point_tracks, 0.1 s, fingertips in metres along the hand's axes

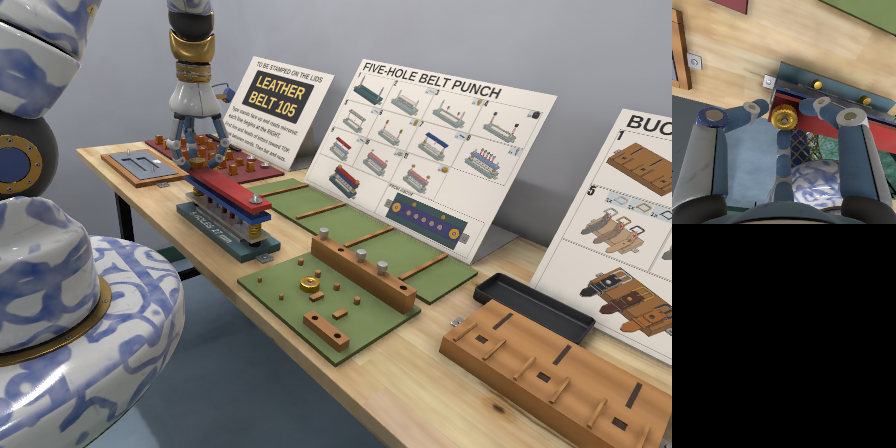R -271 -125 818, -11 89 44, 52 43 -74, 41, tips 0 -28 146, 25 14 146, -25 14 146. Base. Camera 386, 10 -89 -44
0: (193.8, 95.8, 0.765)
1: (192.0, 154.1, 0.840)
2: (200.5, 163.9, 0.795)
3 thumb: (0.000, -0.028, 0.146)
4 index: (0.025, 0.014, 0.146)
5 middle: (-0.025, 0.014, 0.146)
base: (0.000, 0.000, 0.000)

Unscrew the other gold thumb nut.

0: (193.8, 95.9, 0.765)
1: (192.3, 154.4, 0.839)
2: (200.4, 163.7, 0.797)
3 thumb: (0.000, -0.026, 0.147)
4 index: (0.022, 0.013, 0.147)
5 middle: (-0.022, 0.013, 0.146)
